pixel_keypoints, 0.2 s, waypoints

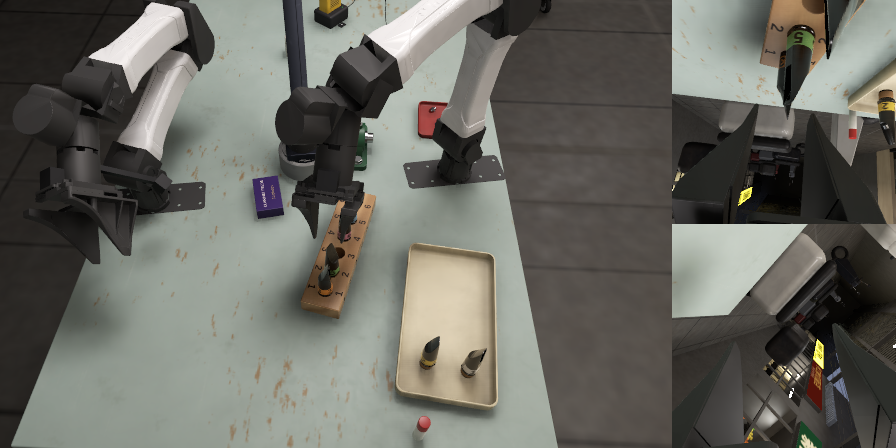R -334 42 753, 12 98 -18, 82 -20 -54, 75. L -11 15 794, -13 96 26, 98 17 -12, 40. Camera 771, 1 -59 -81

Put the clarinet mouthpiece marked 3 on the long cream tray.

R272425500 L501419500508535502474526501
